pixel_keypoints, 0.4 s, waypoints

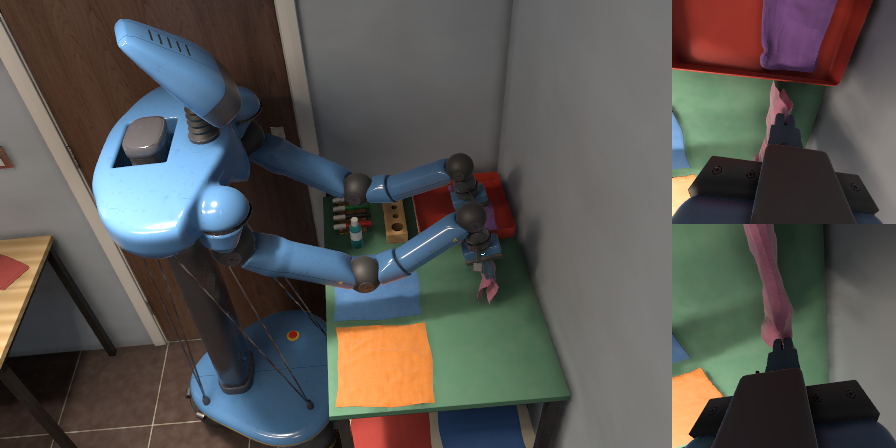R 415 132 1689, 35 67 66, 94 -26 -24, 2. L 414 -5 1831, 35 67 66, 94 -26 -24, 3. Base. Camera 2217, -11 -71 -69

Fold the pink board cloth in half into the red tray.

R646509487656552485662549486 L633435488648475487644478487 B500500500
